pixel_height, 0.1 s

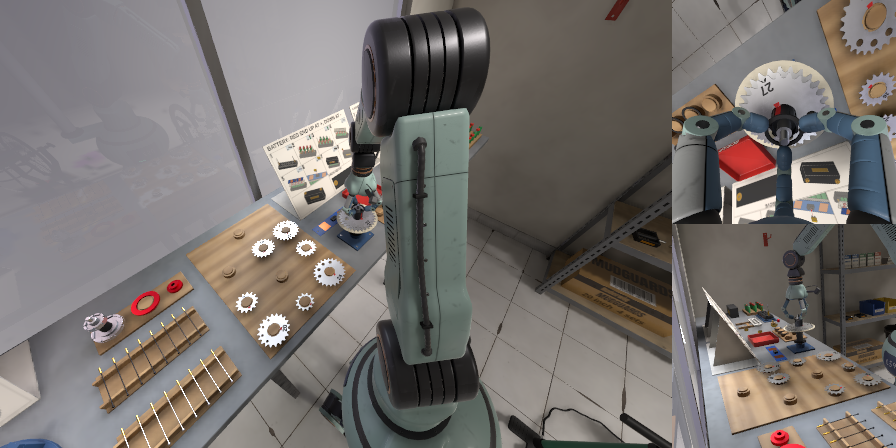R 73 537 547, 0 100 0, -98 0 20, 38, tips 0 -27 132, 23 13 132, -23 14 132. Base. Camera 673, 0 74 67, 100 0 0

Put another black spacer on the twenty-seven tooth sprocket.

R357209130500500500485t500501500i497499499m504499498 B500500500
